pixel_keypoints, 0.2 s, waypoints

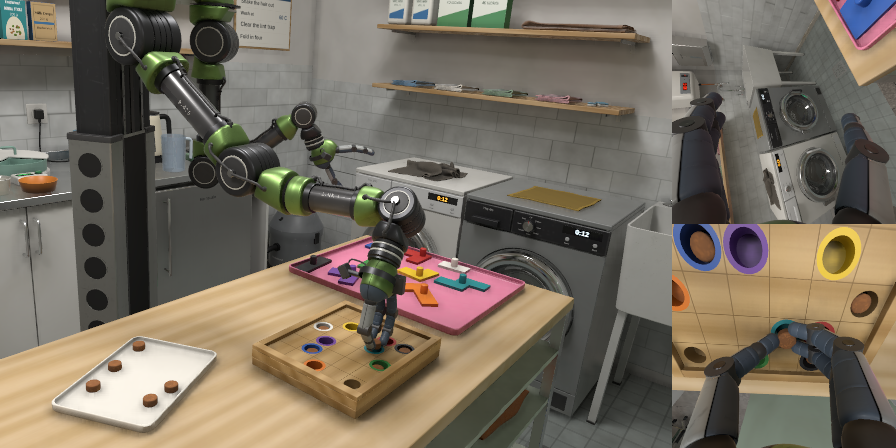R 69 208 1032, -7 95 29, 49 -22 84, 10, tips 0 -13 144, 12 13 145, -12 15 146. L 64 -158 1750, 86 47 17, -50 83 24, 126, tips 0 75 145, 12 -74 147, -12 -74 147. Base. Camera 548, 7 -95 -29

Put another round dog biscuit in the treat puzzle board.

R543581500534676505540669496t500509497i500495498m500490496 L486393500 B500500500
